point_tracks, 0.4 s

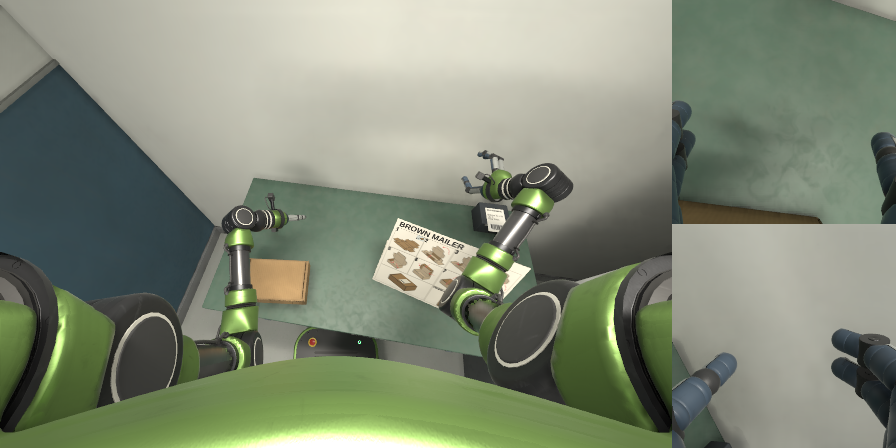R 453 -182 794, -11 -62 78, 39 -75 -54, 69, tips 0 -44 145, 12 43 147, -12 43 147. L -198 -22 910, 3 -5 100, 100 -5 -3, 126, tips 0 75 145, 12 -74 147, -12 -74 147. Base. Head 0 62. Camera 980, 0 -47 -88
0: (496.7, 185.6, 0.700)
1: (464.5, 178.9, 0.818)
2: (483.7, 155.1, 0.770)
3: (0.000, -0.044, 0.145)
4: (0.012, 0.043, 0.147)
5: (-0.012, 0.043, 0.147)
10: (273.0, 218.1, 0.791)
11: (301.6, 216.3, 0.908)
12: (262.9, 218.1, 0.913)
13: (0.000, 0.075, 0.145)
14: (0.012, -0.074, 0.147)
15: (-0.012, -0.074, 0.147)
base: (0.000, 0.000, 0.000)
head: (0.000, 1.082)

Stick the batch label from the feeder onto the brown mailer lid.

0: (496.6, 185.7, 0.699)
1: (464.3, 179.0, 0.816)
2: (483.6, 155.0, 0.768)
10: (272.6, 218.3, 0.790)
11: (301.3, 216.4, 0.907)
12: (262.6, 218.3, 0.913)
13: (0.000, 0.075, 0.146)
14: (0.012, -0.073, 0.147)
base: (0.020, -0.021, 0.007)
